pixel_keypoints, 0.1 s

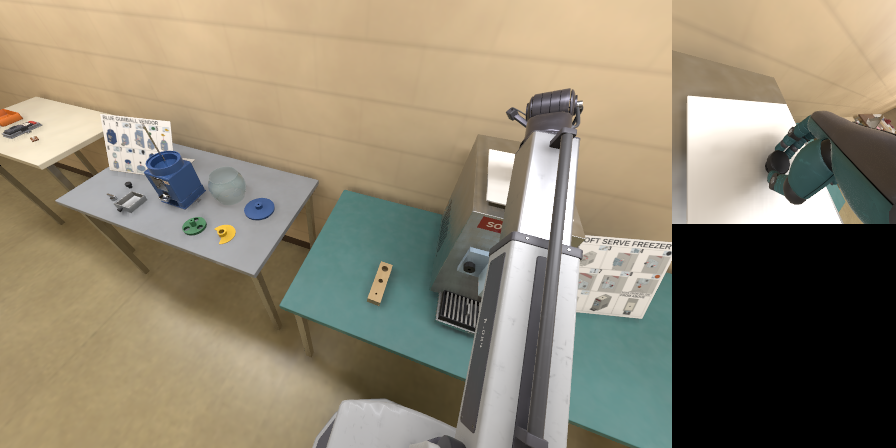R 540 -143 731, -1 66 75, 94 -25 22, 25, tips 16 26 122, 24 66 123, 7 66 122, -8 29 64, -17 31 56. Base. Head 21 48. Camera 961, 0 -66 -75

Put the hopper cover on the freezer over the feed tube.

R720367507688427509697424504t501524492i498486496m499491497r500500498l501500501 B500500500
